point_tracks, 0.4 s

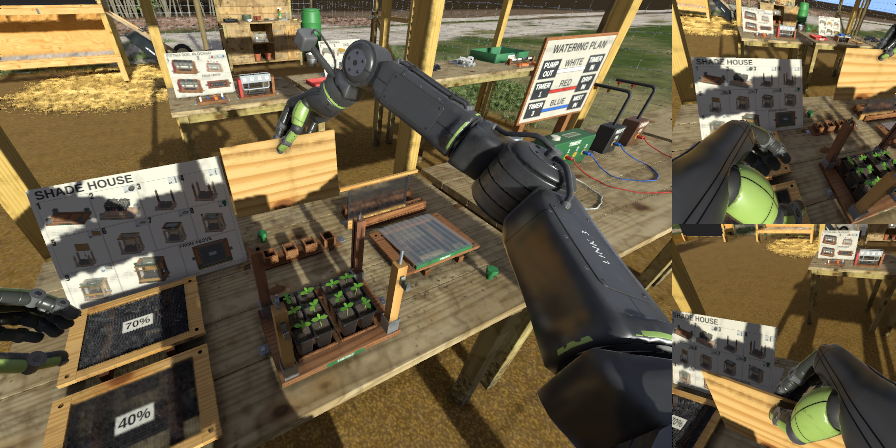R -110 -156 611, -54 80 26, -43 -53 73, 0, tips 16 38 124, 21 53 126, 5 51 125, -12 50 120, -28 48 109. L -317 127 351, 62 39 68, 44 55 -71, 42, tips 15 -18 124, 21 -75 126, 3 -76 125, -13 -76 122, -28 -78 110. Base. Head -25 37. Camera 624, 0 -80 -61
0: (310.7, 89.1, 0.579)
1: (280.9, 146.1, 0.603)
2: (277.9, 142.7, 0.618)
3: (0.016, 0.038, 0.124)
4: (0.021, 0.053, 0.126)
5: (0.005, 0.051, 0.125)
6: (-0.012, 0.050, 0.120)
7: (-0.028, 0.048, 0.109)
10: (-111.4, 314.8, 0.269)
11: (51.7, 357.9, 0.329)
12: (62.9, 313.5, 0.373)
13: (0.015, -0.018, 0.124)
14: (0.021, -0.075, 0.126)
15: (0.003, -0.076, 0.125)
16: (-0.013, -0.076, 0.122)
17: (-0.028, -0.078, 0.110)
base: (0.000, 0.000, 0.000)
head: (-0.434, 0.648)

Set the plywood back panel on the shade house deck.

0: (331.9, 91.8, 0.529)
1: (298.3, 153.8, 0.554)
2: (293.9, 149.3, 0.567)
3: (0.016, 0.055, 0.117)
4: (0.021, 0.043, 0.122)
5: (0.004, 0.046, 0.122)
6: (-0.013, 0.050, 0.120)
10: (-111.8, 315.1, 0.269)
11: (51.6, 358.1, 0.329)
12: (62.9, 313.6, 0.373)
